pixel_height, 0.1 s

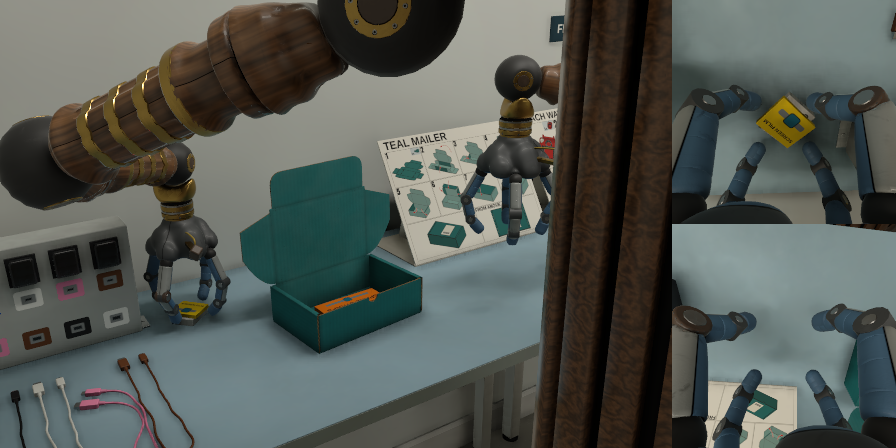R 322 437 1178, 0 100 0, -99 0 16, 95, tips 0 -57 178, 58 0 178, -1 57 178, -57 0 179. L -308 559 1135, 0 100 0, -31 0 -95, 80, tips 0 50 179, 50 0 180, 0 -50 179, -50 0 180. Base. Camera 590, -1 34 94, 100 4 0

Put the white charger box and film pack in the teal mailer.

R509225153t500500500i500500500m500500500r500500500 L188303029500500500499t500500500i498500499m500501500r502500499 B500500500
